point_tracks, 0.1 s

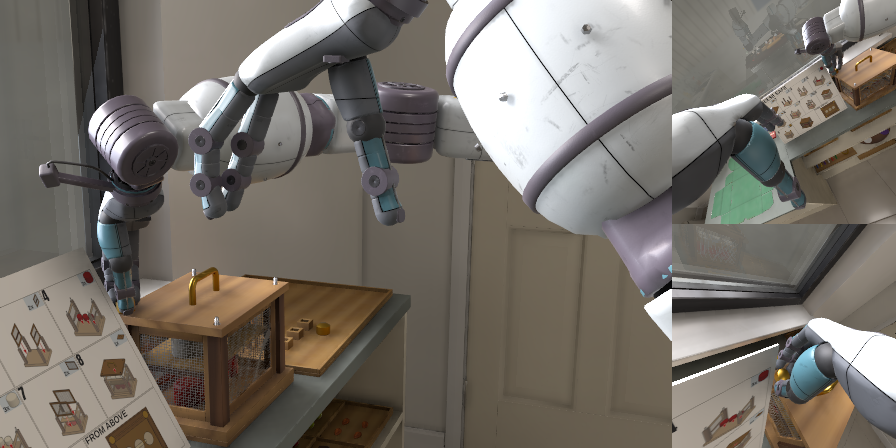R -288 98 1138, 1 98 19, -26 -18 95, 20, tips 20 37 153, 35 77 155, 9 78 154. L -26 -21 677, 0 98 22, 94 7 -32, 119, tips 21 14 152, 30 -130 154, 6 -130 154. Base. Camera 543, 0 -97 -23
0: (118.0, 208.1, 1.114)
1: (123.9, 298.6, 1.119)
2: (123.3, 290.9, 1.157)
3: (0.020, 0.037, 0.153)
4: (0.035, 0.077, 0.155)
5: (0.009, 0.078, 0.154)
10: (301.4, 46.2, 0.651)
11: (384.8, 203.0, 0.655)
12: (225.2, 191.9, 0.699)
13: (0.021, 0.014, 0.152)
14: (0.030, -0.130, 0.154)
15: (0.006, -0.130, 0.154)
base: (0.000, 0.000, 0.000)

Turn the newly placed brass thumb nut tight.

0: (117.6, 206.8, 1.114)
1: (128.1, 296.9, 1.120)
2: (119.8, 289.8, 1.155)
3: (0.020, 0.036, 0.153)
4: (0.035, 0.078, 0.155)
10: (301.9, 46.0, 0.651)
11: (385.2, 202.7, 0.655)
12: (225.6, 191.6, 0.700)
